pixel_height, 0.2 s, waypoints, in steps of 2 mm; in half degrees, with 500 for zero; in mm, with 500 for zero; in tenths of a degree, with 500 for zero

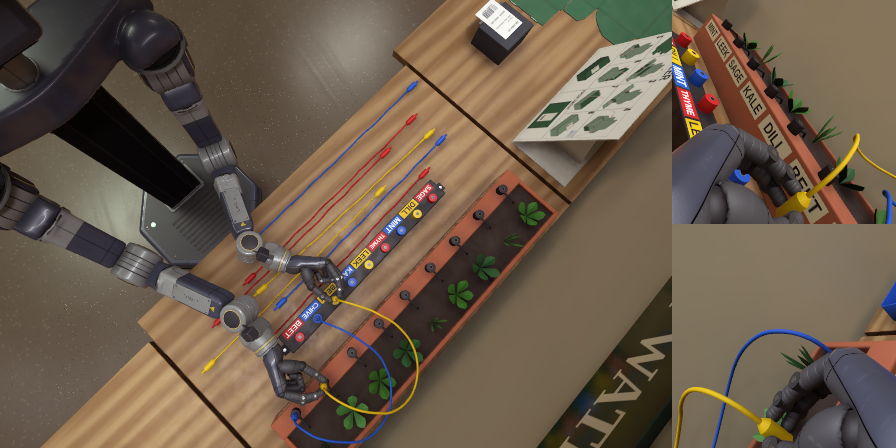R -20 933 -168, 97 11 -21, -21 1 -98, 9, tips 16 33 124, 23 58 126, 6 57 125, -10 43 56, -22 42 51. L 11 990 26, 53 12 -84, -85 3 -53, 9, tips 14 -35 124, 24 -59 125, 6 -58 125, -10 -43 56, -22 -41 51. Base. Camera 1932, 2 98 20, 100 -2 0

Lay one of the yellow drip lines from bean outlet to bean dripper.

R319385497500500500491t501520493i499489496m500492496r500500500l501500500 L333296468500500500491t501482493i499508497m499509496r500500500l500500500 B500500500
